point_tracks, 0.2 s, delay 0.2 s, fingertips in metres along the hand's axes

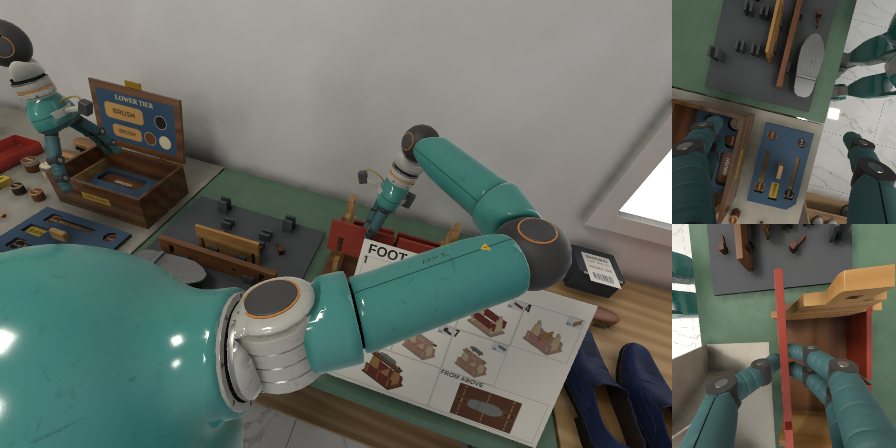R 78 19 789, -36 73 58, 28 -51 82, 1, tips 0 -10 145, 12 9 146, -12 9 146. L -517 -123 720, 15 75 64, -10 66 -75, 126, tips 0 75 145, 12 -74 147, -12 -74 147. Base. Camera 711, 11 -74 -66
0: (392.5, 190.2, 0.720)
1: (367.9, 233.8, 0.780)
2: (369.7, 228.8, 0.798)
3 thumb: (0.000, -0.010, 0.145)
4 index: (0.012, 0.009, 0.146)
5 middle: (-0.012, 0.009, 0.146)
10: (49.9, 109.0, 0.643)
11: (64.7, 184.1, 0.665)
12: (109.5, 147.1, 0.775)
13 thumb: (0.000, 0.075, 0.145)
14 index: (0.012, -0.074, 0.147)
15 middle: (-0.012, -0.074, 0.147)
base: (0.000, 0.000, 0.000)

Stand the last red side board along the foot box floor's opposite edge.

0: (391.0, 193.8, 0.726)
1: (367.0, 236.8, 0.787)
2: (368.8, 232.2, 0.803)
3 thumb: (0.000, 0.018, 0.128)
4 index: (0.012, -0.013, 0.134)
5 middle: (-0.012, -0.015, 0.134)
10: (49.9, 108.9, 0.643)
11: (64.7, 184.0, 0.665)
12: (109.5, 147.1, 0.774)
